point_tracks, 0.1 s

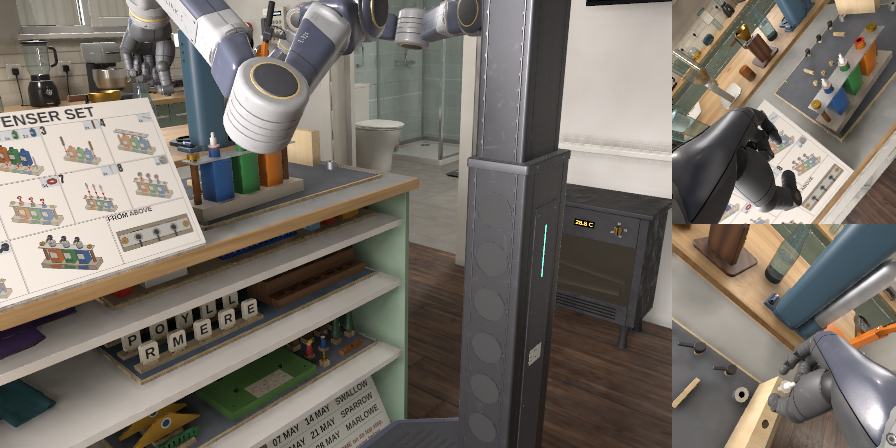R -181 -369 1631, 4 95 31, -77 -17 61, 16, tips 15 26 125, 16 69 126, 6 44 74, -10 40 66, -21 39 60. L -290 -214 961, 3 95 32, 44 27 -86, 22, tips 17 -21 106, 16 -73 108, 6 -43 74, -10 -40 66, -22 -39 60. Base. Camera 1247, -3 -95 -32
0: (269.0, 51.0, 1.593)
1: (276.5, 94.8, 1.620)
2: (267.7, 94.4, 1.642)
3: (0.015, 0.026, 0.125)
4: (0.016, 0.069, 0.126)
5: (0.006, 0.044, 0.074)
6: (-0.010, 0.040, 0.066)
7: (-0.021, 0.039, 0.060)
10: (154.0, 21.5, 0.923)
11: (165.8, 97.7, 0.943)
12: (161.4, 95.7, 0.979)
13: (0.017, -0.021, 0.106)
14: (0.016, -0.073, 0.108)
15: (0.006, -0.043, 0.074)
16: (-0.010, -0.040, 0.066)
17: (-0.022, -0.039, 0.060)
base: (0.000, 0.000, 0.000)

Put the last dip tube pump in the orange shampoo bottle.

0: (272.2, 56.4, 1.639)
1: (279.1, 98.9, 1.666)
2: (271.2, 98.4, 1.689)
3: (0.015, 0.025, 0.125)
4: (0.015, 0.068, 0.126)
5: (0.006, 0.043, 0.074)
10: (153.9, 21.6, 0.923)
11: (165.7, 97.8, 0.943)
12: (161.3, 95.8, 0.979)
13: (0.017, -0.020, 0.107)
17: (-0.021, -0.039, 0.060)
